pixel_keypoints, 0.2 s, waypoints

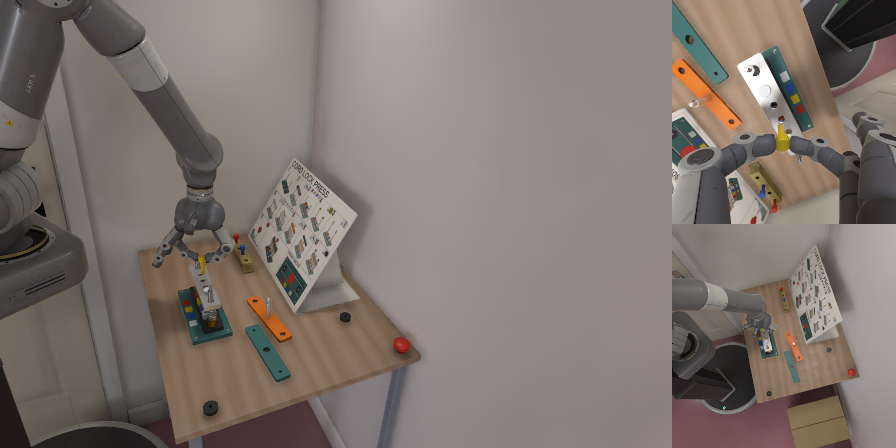R -336 89 1087, -13 87 47, -99 -14 -2, 13, tips 0 -21 158, 30 98 175, 0 15 160, -30 97 176. Base. Camera 1543, 9 -88 -46

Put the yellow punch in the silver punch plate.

R365495502369560501361557501t500506498i500500500m500491496r500500500 B500500500
